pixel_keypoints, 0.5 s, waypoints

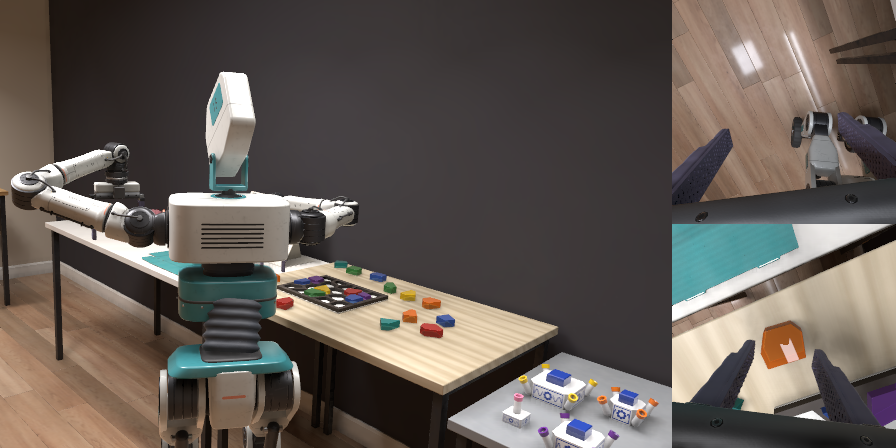R -241 169 2254, -5 98 18, 97 1 26, 70. L -694 33 1893, -6 98 19, 87 -5 50, 128. Base. Camera 656, 5 -98 -19

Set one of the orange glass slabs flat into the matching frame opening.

R437528502424574502448574502 L282458500 B500500500
